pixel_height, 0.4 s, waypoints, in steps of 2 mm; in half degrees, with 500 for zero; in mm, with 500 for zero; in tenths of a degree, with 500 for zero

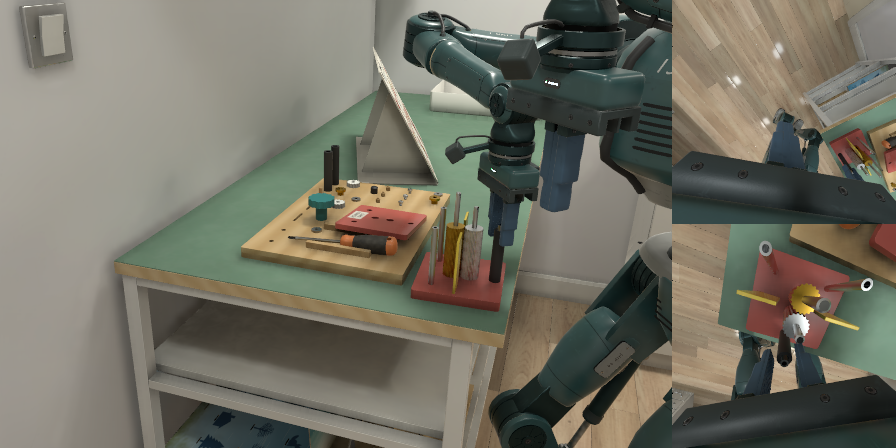R 268 410 947, 1 100 -1, -22 1 98, 30. L 207 207 565, 0 100 0, -45 0 89, 0. Base. Camera 1310, 1 39 92, 100 -1 0

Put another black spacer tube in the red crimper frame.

R501224458500500500502 L555196552500500500501 B500500500
